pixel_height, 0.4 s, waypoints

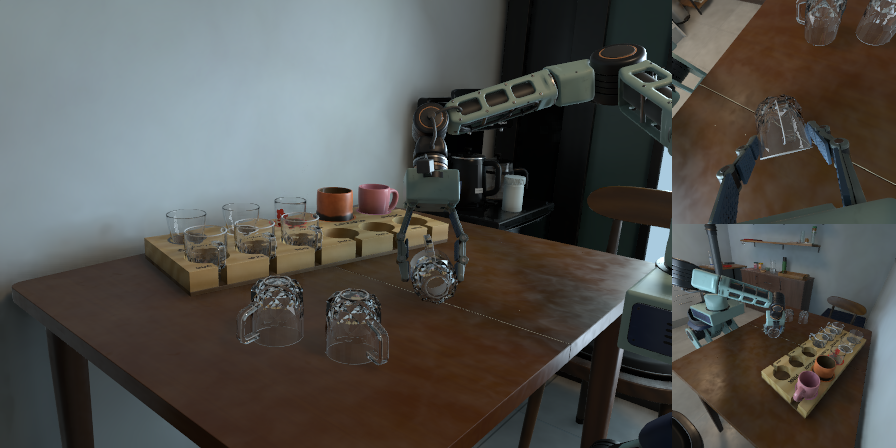R 176 333 940, -1 86 -51, -100 0 2, 81. Camera 373, 1 26 97, 100 -2 0

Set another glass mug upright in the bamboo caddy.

R431270040486500501500
